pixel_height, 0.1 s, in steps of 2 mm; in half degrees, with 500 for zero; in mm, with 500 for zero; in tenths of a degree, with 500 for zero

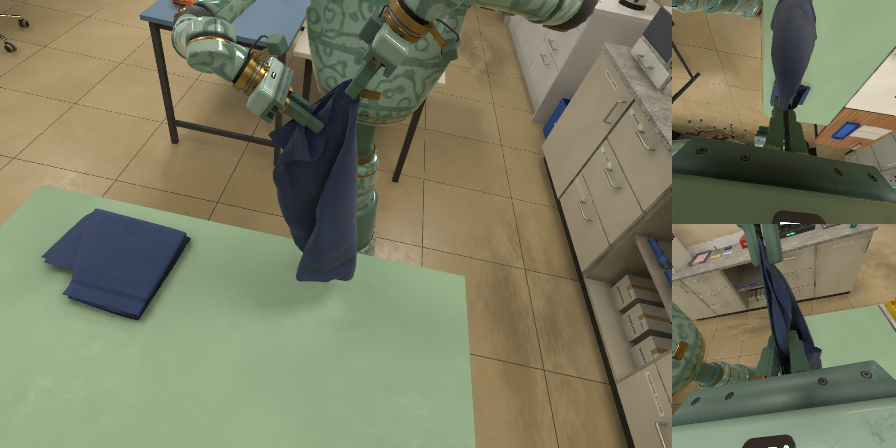R 25 429 633, 86 51 -6, -8 1 -100, 14. L 81 349 622, -40 91 10, -23 0 -97, 4. Base. Camera 1756, 10 74 67, 99 -14 0

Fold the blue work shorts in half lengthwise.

R312122661500501500499 L354086705500500500496 B500500500
